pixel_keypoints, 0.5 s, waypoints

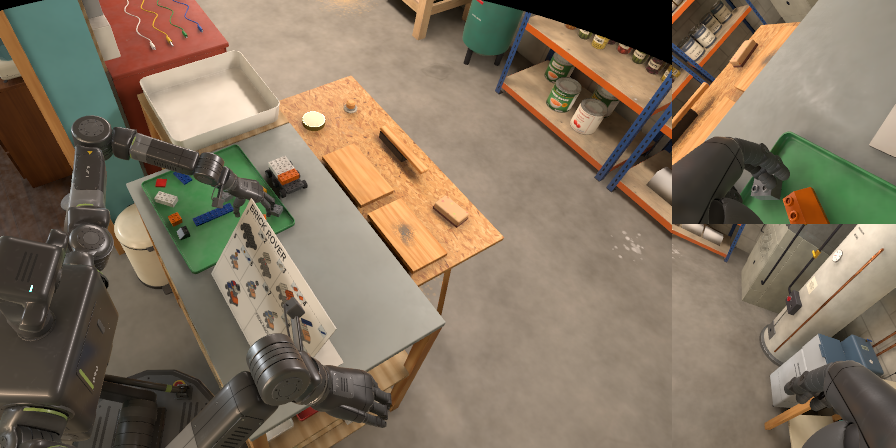R 15 294 841, -6 58 81, 100 1 7, 96, tips 15 -12 123, 21 106 124, 4 106 125, -13 107 122, -28 104 102. L -253 -34 1539, -6 58 81, -99 9 -14, 77, tips 15 -1 125, 23 -93 125, 6 -93 125, -10 -40 66, -21 -39 59. Base. Camera 1298, 6 -58 -81

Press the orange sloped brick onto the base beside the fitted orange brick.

R515723501474760501543759501 L415448507403487507432483507t500500499i500500500m500499500r500500499l500500500 B500500500
